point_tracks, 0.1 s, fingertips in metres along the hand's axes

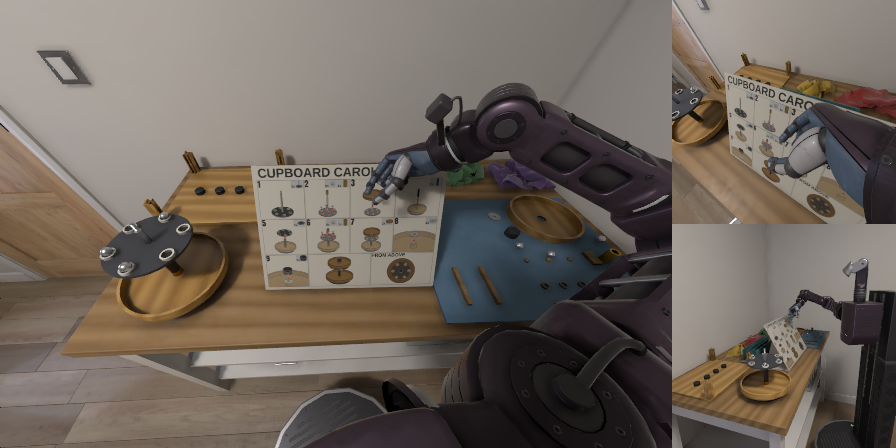R 67 -54 398, -60 74 29, -23 -52 83, 14, tips 13 20 104, 13 58 105, 5 36 62, -8 34 55, -18 33 50. Base. Head -26 47. Camera 527, 0 -68 -73
0: (421.0, 134.9, 0.363)
1: (376.5, 196.9, 0.384)
2: (369.3, 189.1, 0.412)
3 thumb: (0.013, 0.020, 0.104)
4 index: (0.013, 0.058, 0.105)
5 middle: (0.005, 0.036, 0.062)
6 ring: (-0.008, 0.034, 0.055)
7 little: (-0.018, 0.033, 0.050)
base: (0.000, 0.000, 0.000)
head: (-0.461, 0.821)

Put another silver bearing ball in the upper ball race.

0: (459.3, 141.0, 0.361)
1: (408.2, 200.3, 0.390)
2: (401.7, 192.4, 0.419)
6 ring: (-0.008, 0.034, 0.056)
7 little: (-0.017, 0.033, 0.049)
